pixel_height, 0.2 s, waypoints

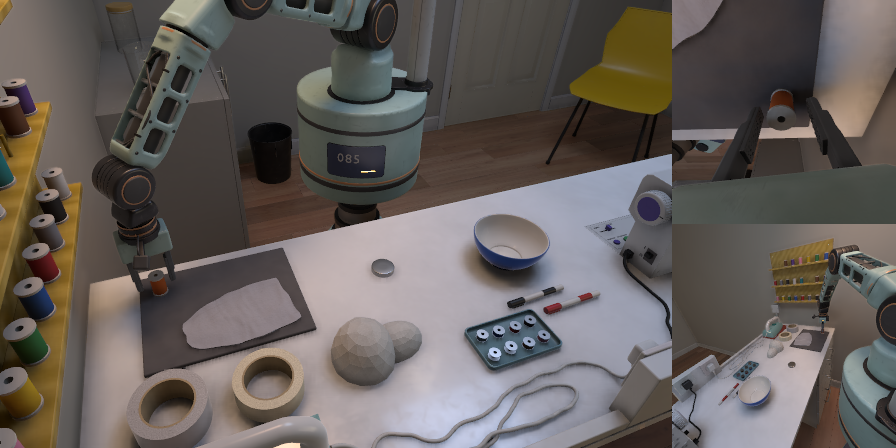R -344 651 655, 0 100 0, -87 0 -49, 50. Camera 684, 0 61 79, 100 0 0

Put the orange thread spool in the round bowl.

R156285024500500500500
